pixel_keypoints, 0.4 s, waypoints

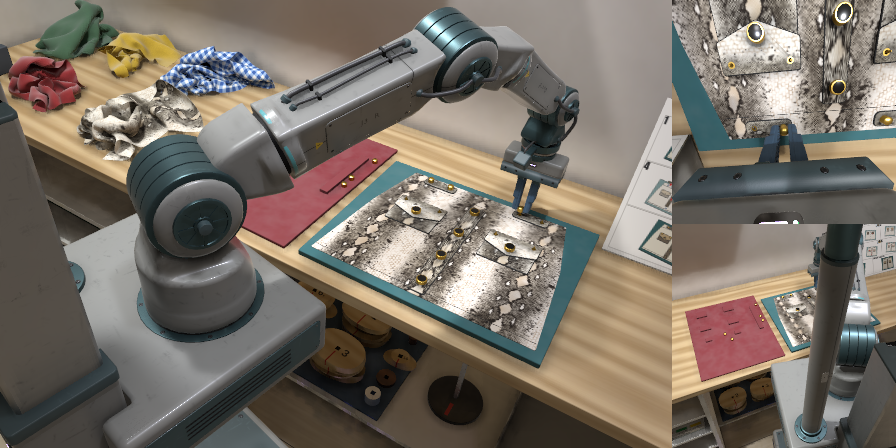R 375 -40 1144, -4 78 62, -84 -36 40, 12. Base. Camera 712, 4 -78 -62

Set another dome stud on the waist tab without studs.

R698399505688477507678472503 B500500500
